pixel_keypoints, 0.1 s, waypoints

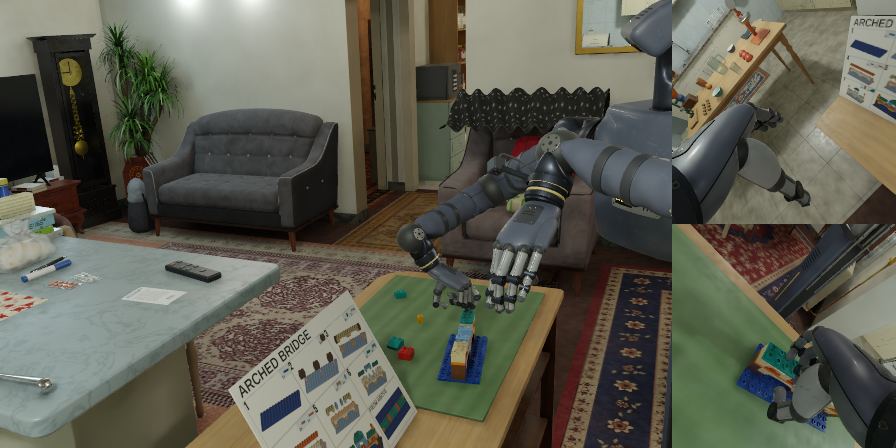R 302 219 1619, 6 96 28, 96 2 -29, 25, tips 16 19 107, 16 76 110, 6 44 74, -10 40 66, -21 39 60. L 274 100 986, 6 96 29, 70 -25 67, 96, tips 15 12 123, 21 -106 124, 4 -106 125, -13 -107 122, -28 -104 102. Base. Camera 792, -6 -96 -29

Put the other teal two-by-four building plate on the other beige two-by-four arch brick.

R616561500607627501628630499t500498500i500502497m500500500r500501499l500501500 L677484500694579500656614500 B500500500
